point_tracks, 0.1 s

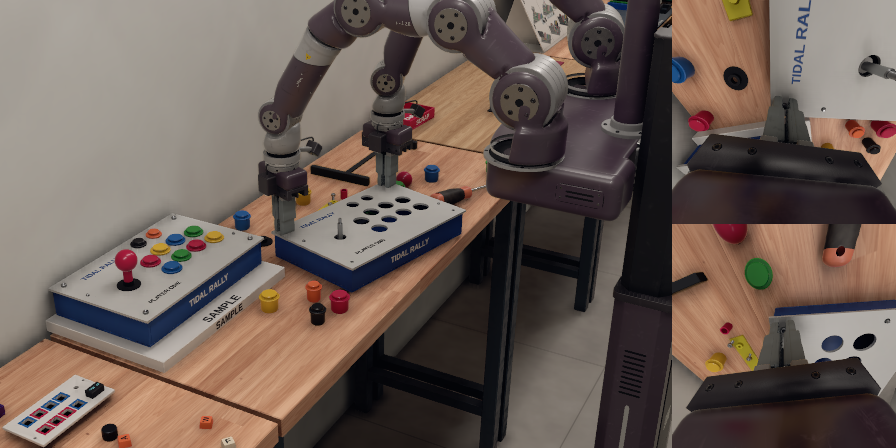R 107 -94 2033, 1 89 45, 79 26 -55, 8. L -98 2 1844, 1 90 44, 62 34 -70, 8. Base. Camera 893, -1 -90 -44
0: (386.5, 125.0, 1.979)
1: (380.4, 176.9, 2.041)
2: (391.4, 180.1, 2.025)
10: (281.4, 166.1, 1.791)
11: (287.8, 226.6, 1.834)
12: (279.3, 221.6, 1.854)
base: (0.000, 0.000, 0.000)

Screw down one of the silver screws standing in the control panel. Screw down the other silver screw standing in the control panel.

0: (386.3, 125.2, 1.980)
1: (383.7, 177.0, 2.042)
2: (388.1, 180.5, 2.025)
10: (280.8, 166.1, 1.791)
11: (283.6, 226.4, 1.835)
12: (282.2, 221.8, 1.853)
